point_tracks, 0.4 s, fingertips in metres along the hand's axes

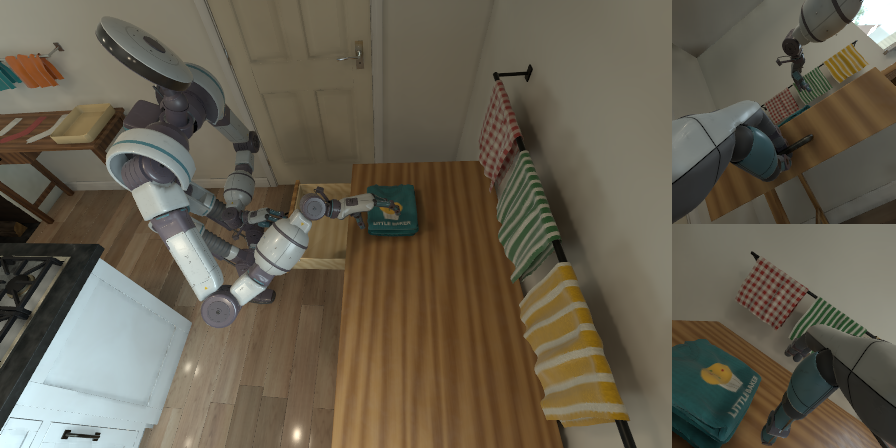R 151 -24 1159, 62 44 65, 78 -41 -47, 119, tips 21 -14 152, 30 130 153, 6 130 154. L -239 1 1510, 89 31 33, -45 49 75, 0, tips 21 -52 151, 29 -65 155, 7 -63 152. Base. Camera 1886, -12 -58 -81
0: (357.9, 199.9, 1.080)
1: (361.2, 224.1, 1.191)
2: (394.0, 207.8, 1.126)
3 thumb: (0.021, -0.014, 0.152)
4 index: (0.030, 0.130, 0.153)
5 middle: (0.006, 0.130, 0.154)
10: (258.6, 215.0, 1.470)
11: (282.9, 224.2, 1.517)
12: (284.3, 222.1, 1.502)
13 thumb: (0.021, -0.052, 0.151)
14 index: (0.029, -0.065, 0.155)
15 middle: (0.007, -0.063, 0.152)
base: (0.000, 0.000, 0.000)

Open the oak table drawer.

0: (357.8, 199.8, 1.080)
1: (361.1, 224.1, 1.191)
2: (393.9, 207.8, 1.126)
5 middle: (0.006, 0.131, 0.155)
10: (255.5, 215.2, 1.470)
11: (279.9, 224.4, 1.517)
12: (281.3, 222.3, 1.502)
13 thumb: (0.026, -0.082, 0.137)
14 index: (0.029, -0.040, 0.143)
15 middle: (0.007, -0.058, 0.149)
